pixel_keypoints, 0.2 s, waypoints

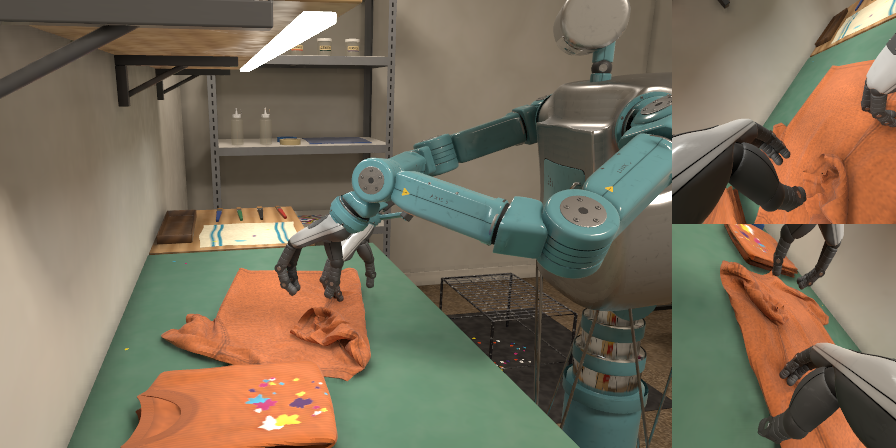R 36 130 1103, 15 94 32, -85 28 -44, 60, tips 15 9 125, 21 85 125, 4 84 125. L -40 106 909, -5 97 26, 96 12 -26, 44, tips 15 -18 125, 21 -77 125, 4 -77 125. Base. Camera 414, 0 -97 -24

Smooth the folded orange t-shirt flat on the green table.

R509512500532585499501603502t500501500i500499500m501500501 L475501529492607524455597530t500501500i499500500m500502500 B500500500
